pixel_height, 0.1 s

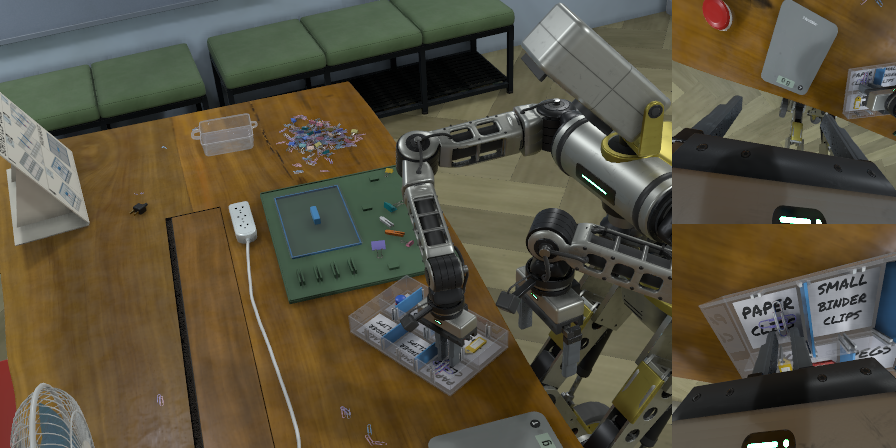R 94 1217 1252, 0 100 0, -68 0 73, 19. L 226 957 995, 0 100 0, -37 0 93, 110. Base. Camera 1238, -6 57 82, 99 10 0

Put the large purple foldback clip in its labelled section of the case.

R447352029 L545343280 B500500500
